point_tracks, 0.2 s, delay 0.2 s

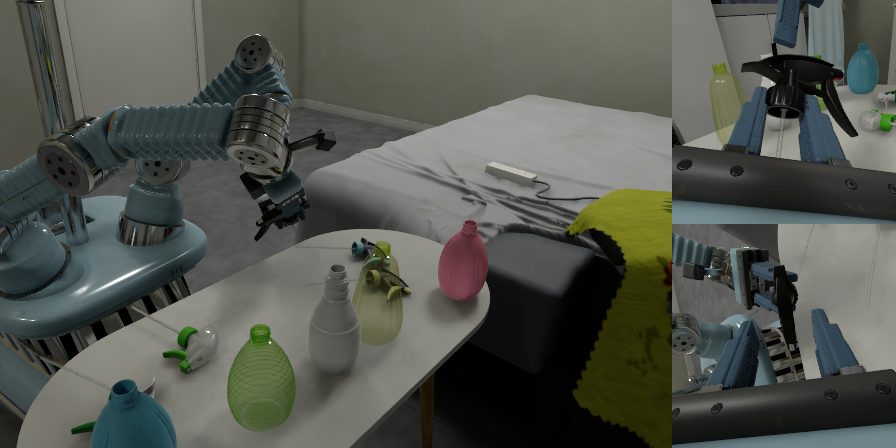R -91 -48 866, 3 30 95, 56 78 -27, 51. L -87 -15 971, 21 30 -93, -92 37 -9, 33. Camera 571, 4 -89 -45
0: (269.3, 164.6, 0.751)
1: (269.0, 177.7, 0.875)
2: (291.9, 210.7, 0.856)
10: (281.0, 198.5, 1.083)
11: (274.9, 220.2, 0.969)
12: (301.3, 209.7, 0.973)

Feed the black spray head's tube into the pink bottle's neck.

0: (270.9, 168.1, 0.764)
1: (270.4, 180.5, 0.887)
2: (293.0, 213.1, 0.868)
10: (281.0, 198.5, 1.083)
11: (283.1, 217.0, 0.970)
12: (293.3, 213.0, 0.972)
